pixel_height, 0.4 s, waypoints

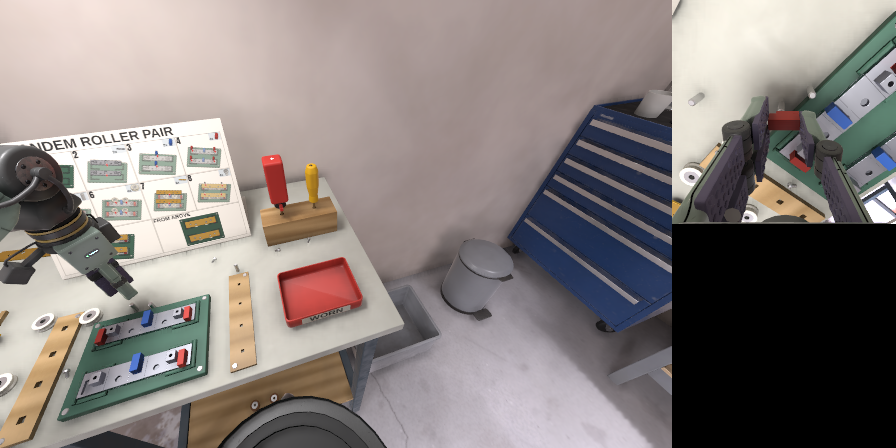R -406 409 271, -1 100 0, 87 1 -50, 25. Base. Head -18 43. Camera 487, 0 68 74, 100 0 0

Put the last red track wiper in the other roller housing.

R104310078501410499491
